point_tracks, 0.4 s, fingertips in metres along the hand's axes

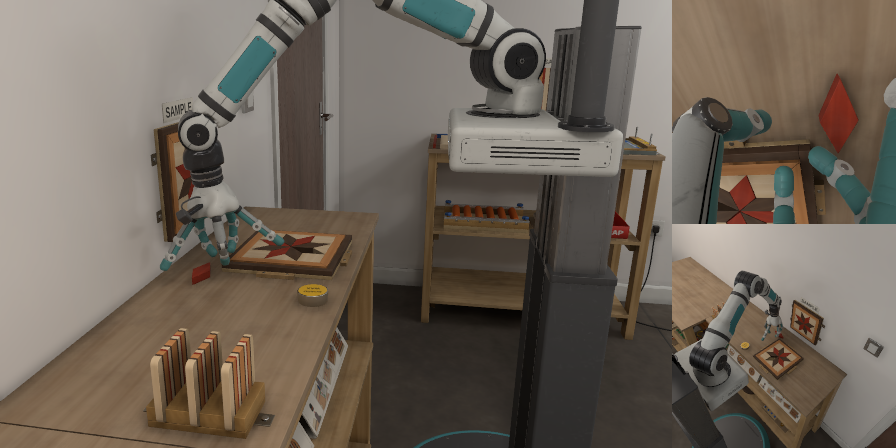R -229 58 1178, 12 92 37, -28 -33 90, 45, tips 0 -30 146, 113 -36 129, 18 25 146, -18 25 146, -112 -37 130. Base. Camera 465, 0 -95 -30
0: (210.4, 195.9, 1.134)
1: (223.7, 257.7, 1.149)
2: (220.3, 245.8, 1.207)
3 thumb: (0.000, -0.030, 0.146)
4 index: (0.113, -0.036, 0.129)
5 middle: (0.018, 0.025, 0.146)
6 ring: (-0.018, 0.025, 0.146)
7 little: (-0.112, -0.037, 0.130)
base: (0.000, 0.000, 0.000)

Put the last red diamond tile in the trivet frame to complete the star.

0: (202.6, 196.5, 1.147)
1: (219.4, 256.0, 1.171)
2: (196.3, 249.7, 1.203)
4 index: (0.113, -0.036, 0.130)
7 little: (-0.113, -0.037, 0.129)
